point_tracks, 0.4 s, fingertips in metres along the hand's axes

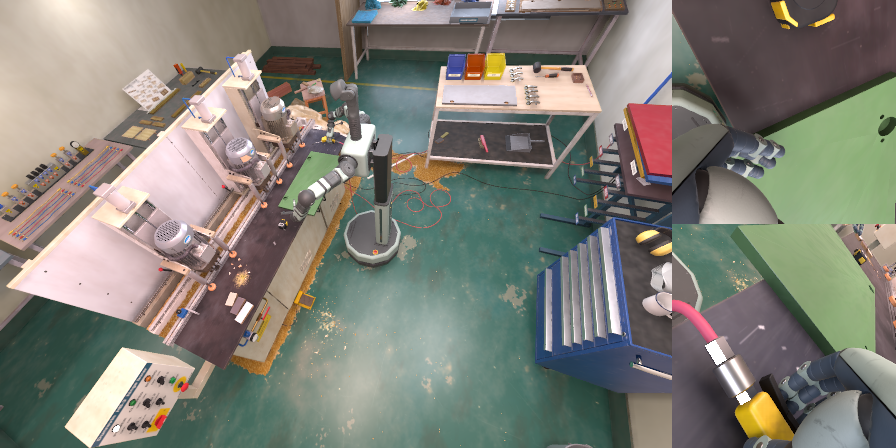R -32 -713 2258, 16 53 83, -37 81 -45, 27, tips 14 19 104, 18 60 105, 4 57 105, -11 56 101. L -272 -126 1800, -17 -79 60, -16 -57 -80, 81, tips 13 11 103, 18 -89 104, 4 -90 105, -11 -90 102. Base. Camera 1515, -15 -53 -83
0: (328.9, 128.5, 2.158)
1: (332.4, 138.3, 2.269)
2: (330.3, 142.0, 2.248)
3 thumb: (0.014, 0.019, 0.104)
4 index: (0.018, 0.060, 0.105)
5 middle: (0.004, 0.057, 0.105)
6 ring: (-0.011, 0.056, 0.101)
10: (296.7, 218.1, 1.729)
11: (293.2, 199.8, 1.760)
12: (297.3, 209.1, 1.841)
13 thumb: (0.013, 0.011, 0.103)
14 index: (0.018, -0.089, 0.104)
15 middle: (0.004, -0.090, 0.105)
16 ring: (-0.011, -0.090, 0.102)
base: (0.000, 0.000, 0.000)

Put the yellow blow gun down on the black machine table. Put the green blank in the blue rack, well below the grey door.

0: (328.8, 129.3, 2.164)
1: (332.0, 139.7, 2.270)
2: (330.6, 142.1, 2.256)
3 thumb: (0.014, 0.060, 0.084)
4 index: (0.017, 0.040, 0.098)
5 middle: (0.004, 0.046, 0.101)
6 ring: (-0.010, 0.050, 0.099)
10: (296.7, 218.2, 1.729)
11: (293.2, 199.9, 1.760)
12: (297.3, 209.1, 1.841)
